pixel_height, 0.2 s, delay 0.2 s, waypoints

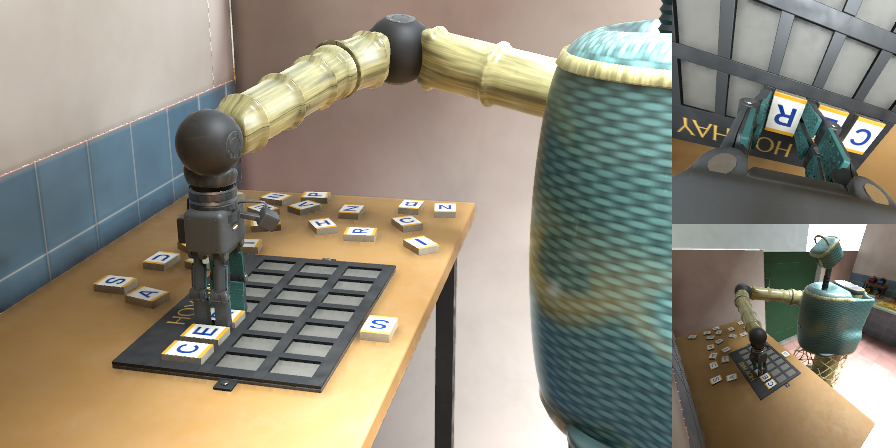R -171 484 1123, 0 100 0, -27 0 -96, 43. Base. Camera 508, -1 31 95, 100 3 0

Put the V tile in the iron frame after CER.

R219302031500501500497 B500500500
